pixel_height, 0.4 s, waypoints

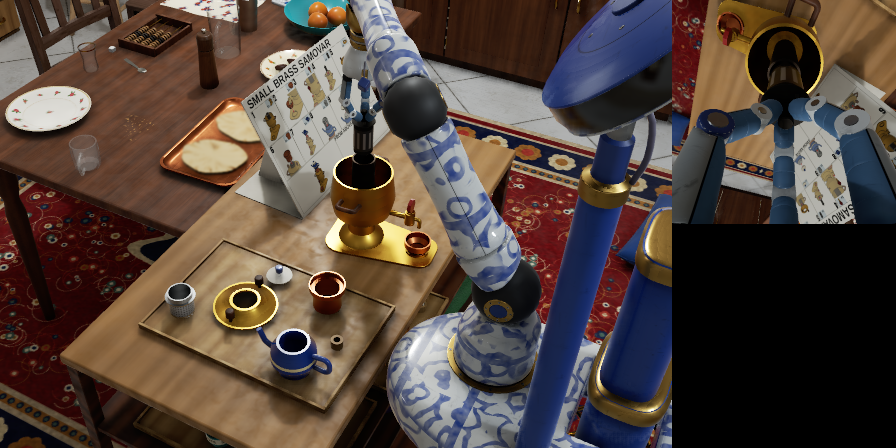R 60 881 1353, 1 100 -1, -83 2 55, 8, tips 0 -10 146, 11 7 147, -11 6 146. Base. Camera 1209, 0 65 76, 100 0 0

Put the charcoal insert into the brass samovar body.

R364114320501500501492t500510495i487491492m513493493 B500500500
